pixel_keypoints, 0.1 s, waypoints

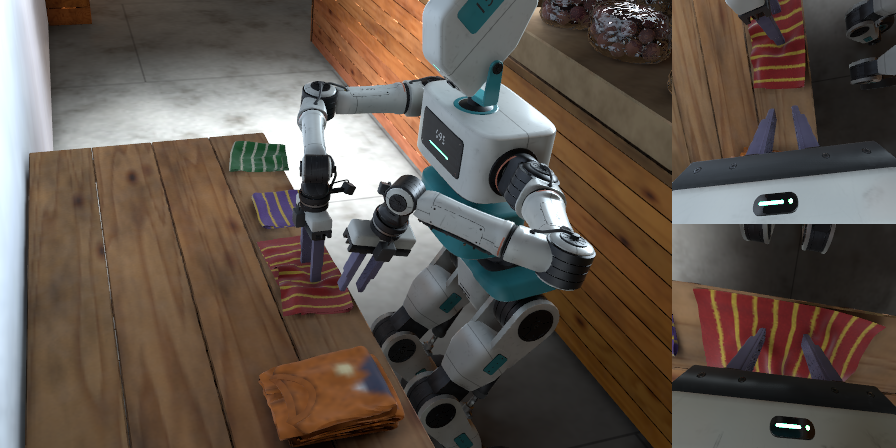R -59 100 1809, -6 85 53, 31 52 -79, 68. L 33 122 1581, -36 67 64, 90 9 42, 30. Base. Camera 1864, 6 -84 -53

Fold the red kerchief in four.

R481496506474544507485577504 L538530500526588500504586500 B500500500
